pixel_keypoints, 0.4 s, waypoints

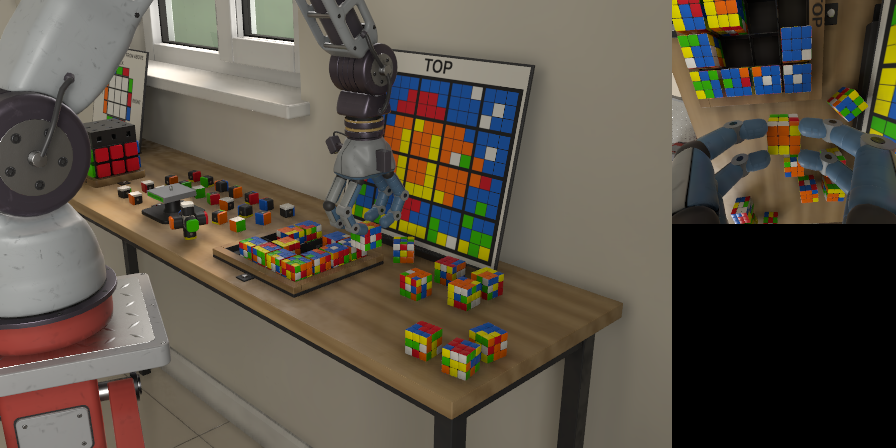R 48 7 1205, 3 94 34, 78 -23 58, 29, tips 18 -23 131, 18 22 131, -18 22 130, -18 -22 131. Base. Camera 1286, -2 -94 -34

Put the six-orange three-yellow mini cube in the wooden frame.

R481384554475493556491486549t500504498i500491497m500492497r500509496
